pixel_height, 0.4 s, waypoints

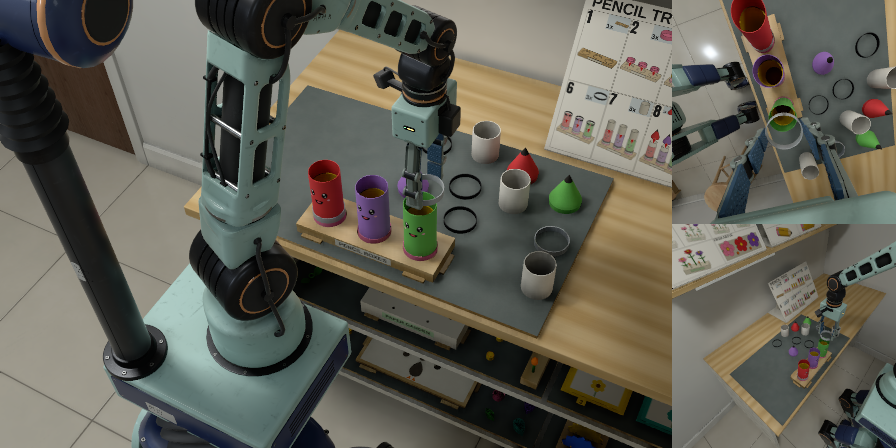R 62 994 966, 0 100 -1, 52 1 86, 58. Base. Camera 1189, -6 74 67, 100 8 0

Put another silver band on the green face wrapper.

R417186180500497500496 B500500500
